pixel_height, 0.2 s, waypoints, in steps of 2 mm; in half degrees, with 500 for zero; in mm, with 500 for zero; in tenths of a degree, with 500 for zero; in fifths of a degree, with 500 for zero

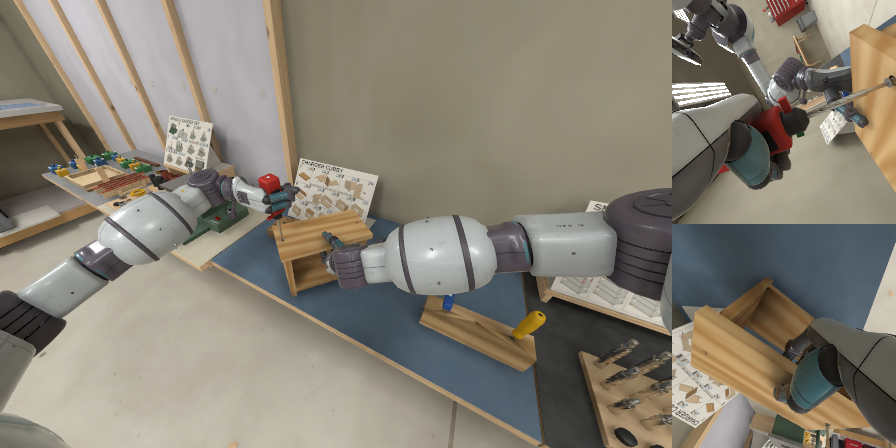R -32 481 552, -41 -1 91, 0 100 1, 11, tips 22 41 152, 36 72 154, 4 73 154. L -109 315 565, 89 3 45, -45 13 88, 0, tips 12 -56 140, 27 -38 131, 8 -44 97. Base. Head 18 37. Camera 1449, 0 60 80, 100 0 0

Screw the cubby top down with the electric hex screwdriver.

R326239484500501499489t505535485i494476489m502488494 L298195562500501501500t505481492i499503497m501505496 B500500500
